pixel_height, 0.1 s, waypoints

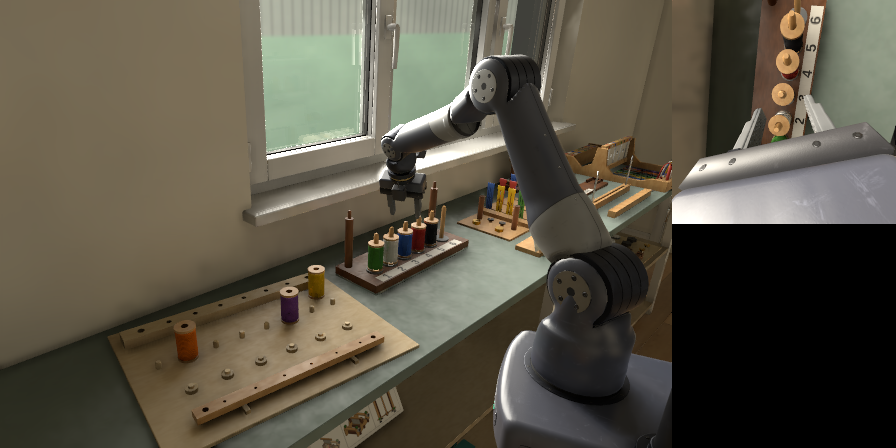R 189 472 1235, 16 91 37, 92 -1 -39, 57. Base. Camera 649, 0 38 92, 100 -1 0

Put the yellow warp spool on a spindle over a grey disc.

R384218176497477501500 B500500500
